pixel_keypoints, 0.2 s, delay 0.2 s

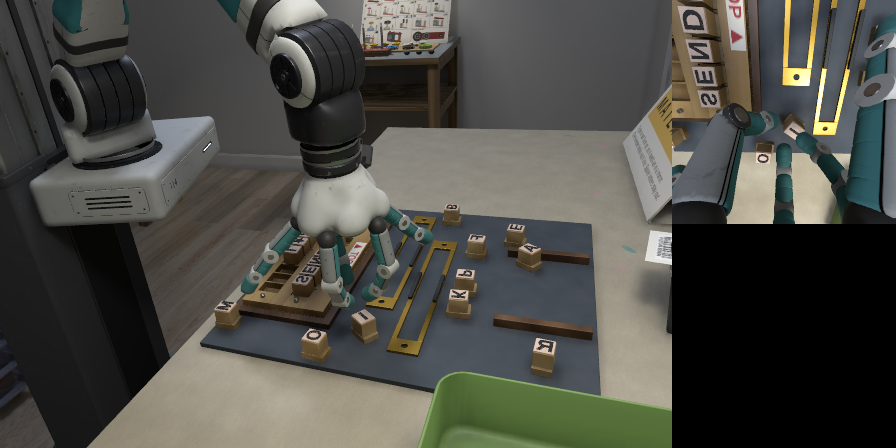R 18 70 616, 14 86 49, 29 43 -85, 27, tips 0 -21 146, 110 -36 132, 13 17 146, -13 17 147, -113 -36 129. Base. Camera 408, -10 -89 -45

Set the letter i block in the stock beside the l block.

R502467480514588484524627474t500500500i504498496m500499500r500500500l500500500
